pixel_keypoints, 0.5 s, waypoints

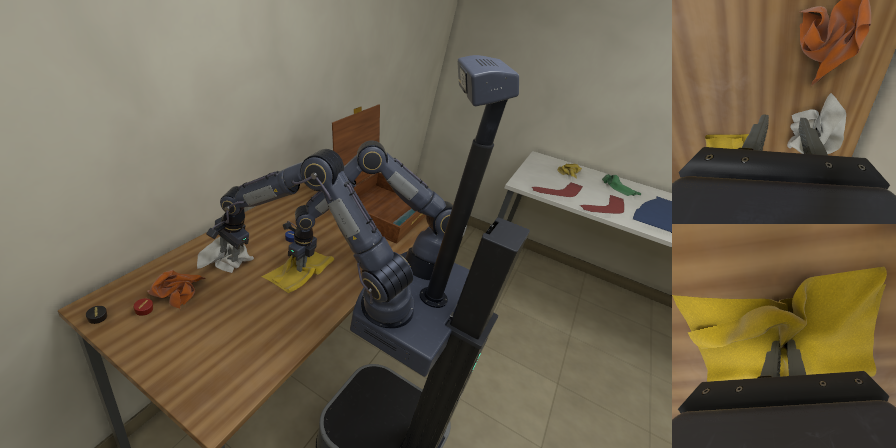R -132 163 1535, -11 83 54, 58 -39 71, 10. L -354 97 1341, -24 75 62, -78 -53 34, 44. Base. Camera 1006, 11 -83 -55

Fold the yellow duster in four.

R466515490464556493467553487 B500500500
